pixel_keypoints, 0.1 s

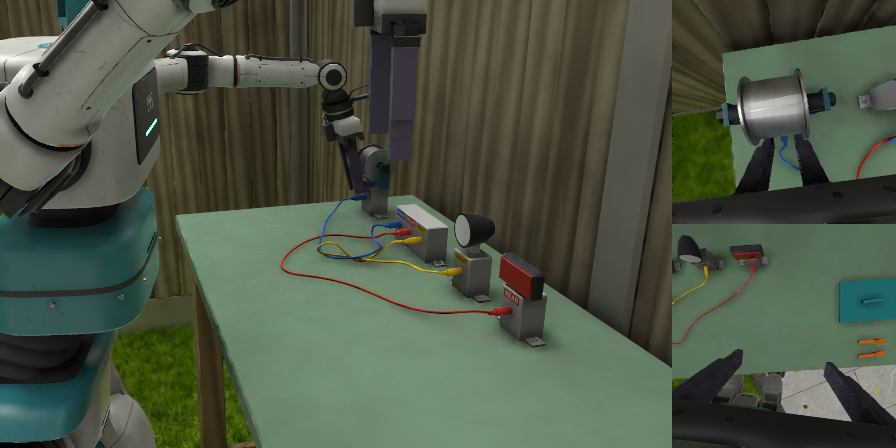R 61 -102 826, -1 95 33, 11 32 -94, 128. L 46 -86 1621, 22 89 39, 31 31 -90, 31. Base. Camera 1350, 1 -95 -32

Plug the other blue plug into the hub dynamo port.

R555207500 L497339489512419489504411489 B500500500
